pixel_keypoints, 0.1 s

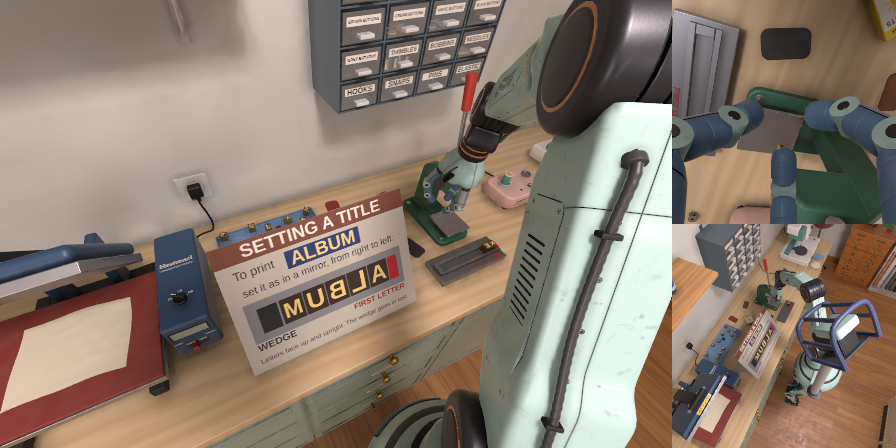R 257 -56 734, -11 58 81, -21 -81 55, 31, tips 0 -23 147, 21 12 146, -21 12 146. Base. Head -25 47. Camera 1569, 0 -68 -74

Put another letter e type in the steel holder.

R597390555583458544578436546t500500500i500500500m500500500
